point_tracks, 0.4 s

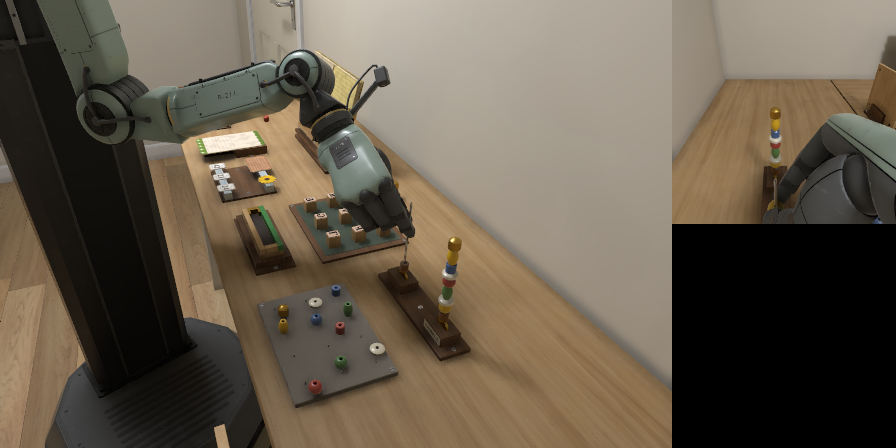R 102 -1 741, 55 69 46, 3 54 -84, 1, tips 21 41 149, 21 69 151, 8 54 76, -14 52 68. Camera 528, 0 -84 -54
0: (360.9, 161.5, 0.685)
1: (402.2, 218.2, 0.750)
2: (404.2, 225.9, 0.732)
3: (0.021, 0.041, 0.149)
4: (0.021, 0.069, 0.151)
5: (0.008, 0.054, 0.076)
6: (-0.014, 0.052, 0.068)

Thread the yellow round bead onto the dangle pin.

0: (359.2, 196.5, 0.716)
1: (399.1, 248.2, 0.780)
2: (400.9, 255.8, 0.763)
3: (0.023, 0.054, 0.145)
4: (0.023, 0.056, 0.146)
6: (-0.014, 0.051, 0.068)
